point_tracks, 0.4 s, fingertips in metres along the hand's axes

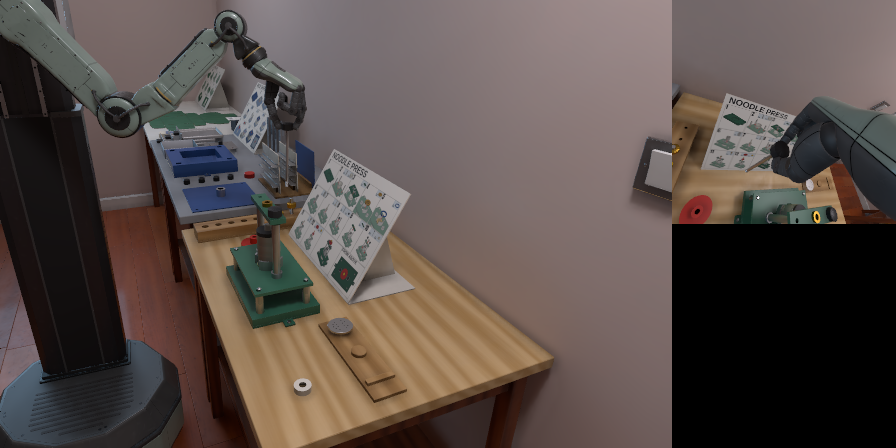R -128 -261 1228, -1 92 39, 100 2 0, 12, tips 19 35 148, 20 80 150, 8 54 76, -14 51 67. Base. Camera 1397, 3 -91 -40
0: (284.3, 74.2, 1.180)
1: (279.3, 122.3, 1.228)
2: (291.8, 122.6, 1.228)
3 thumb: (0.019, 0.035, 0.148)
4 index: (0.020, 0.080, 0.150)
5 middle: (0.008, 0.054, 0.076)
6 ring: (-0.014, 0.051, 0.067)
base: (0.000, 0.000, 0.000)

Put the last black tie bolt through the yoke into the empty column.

0: (267.9, 63.2, 1.081)
1: (265.6, 116.2, 1.128)
2: (273.9, 116.4, 1.127)
3 thumb: (0.021, 0.049, 0.145)
4 index: (0.022, 0.067, 0.147)
6 ring: (-0.014, 0.051, 0.068)
